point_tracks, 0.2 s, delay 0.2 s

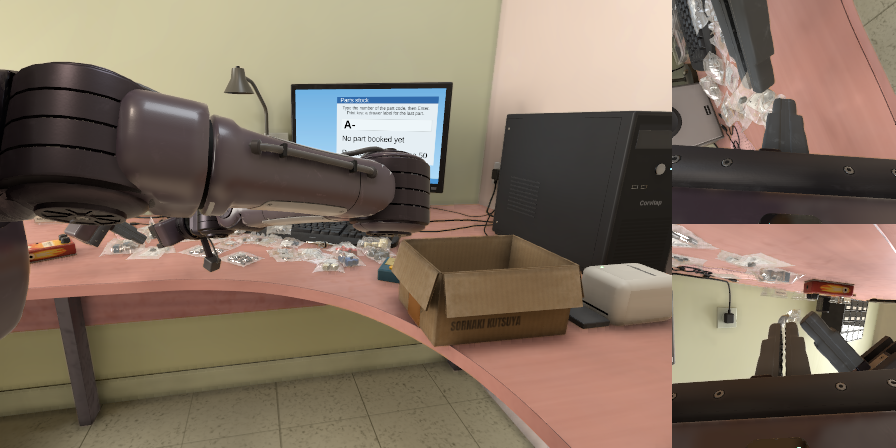R -379 17 800, -79 15 60, -51 38 -77, 3. L -420 29 793, 40 48 78, -35 87 -36, 0. Camera 321, 1 -96 -26
0: (189.2, 222.6, 0.728)
1: (162.8, 228.8, 0.809)
2: (153.3, 233.0, 0.791)
10: (85.3, 207.4, 0.700)
11: (134.7, 240.8, 0.789)
12: (139.8, 232.5, 0.797)

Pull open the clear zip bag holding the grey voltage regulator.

0: (189.2, 222.6, 0.728)
1: (163.4, 228.6, 0.810)
2: (152.8, 233.3, 0.790)
10: (85.2, 207.4, 0.700)
11: (134.6, 240.8, 0.789)
12: (139.7, 232.5, 0.797)
